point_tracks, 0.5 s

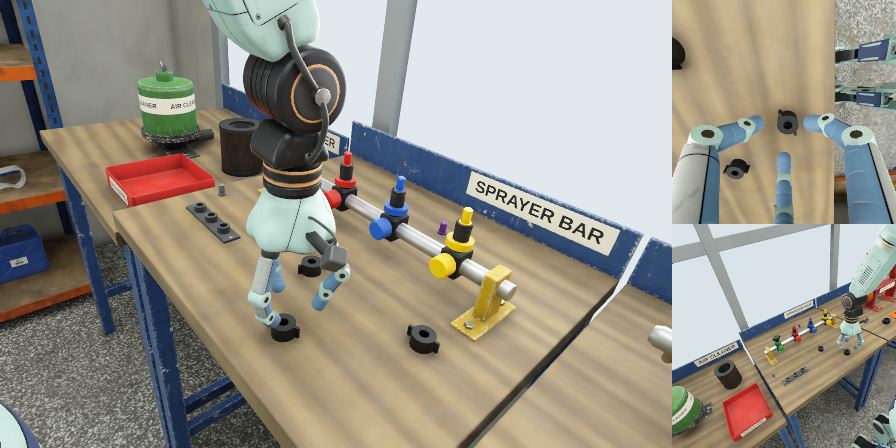R -56 90 508, -7 86 50, -100 -5 -5, 52, tips 0 -34 147, 29 17 147, -29 17 147. Base. Camera 395, 8 -86 -50
0: (290.8, 210.5, 0.448)
1: (318.7, 298.8, 0.510)
2: (259.0, 296.3, 0.506)
3: (0.000, -0.034, 0.147)
4: (0.029, 0.017, 0.147)
5: (-0.029, 0.017, 0.147)
base: (0.000, 0.000, 0.000)

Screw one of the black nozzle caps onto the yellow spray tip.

0: (286.4, 217.6, 0.454)
1: (313.8, 302.2, 0.519)
2: (254.4, 303.4, 0.509)
4: (0.030, 0.017, 0.147)
